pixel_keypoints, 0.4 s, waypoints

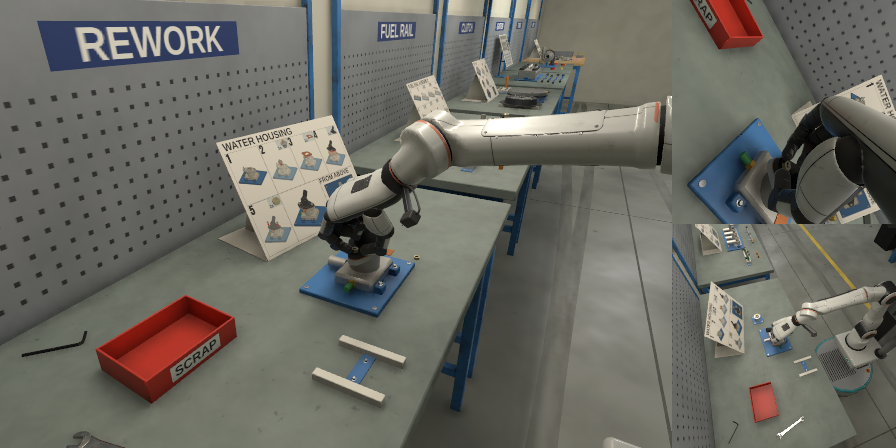R 45 57 857, 11 71 70, -95 -13 28, 4, tips 24 49 155, 25 88 158, 9 61 106, -14 57 94, -30 55 85. Base. Camera 1396, 0 -90 -43

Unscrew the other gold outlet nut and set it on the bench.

R516477498526543499517540497t500500500i501492496m500500500r500500499l500500500 B500500500
